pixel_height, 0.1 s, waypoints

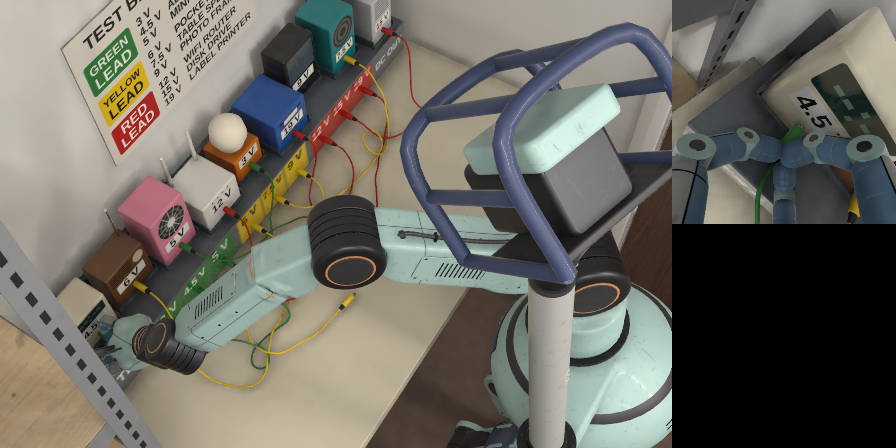R -500 1432 679, -65 66 37, 28 -25 93, 2, tips 0 -11 133, 5 3 129, -9 6 133. Base. Camera 1541, -6 84 53, 100 7 0

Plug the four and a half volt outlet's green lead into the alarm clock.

R105336109500500500498t500506497i496498498m508495494 B500500500
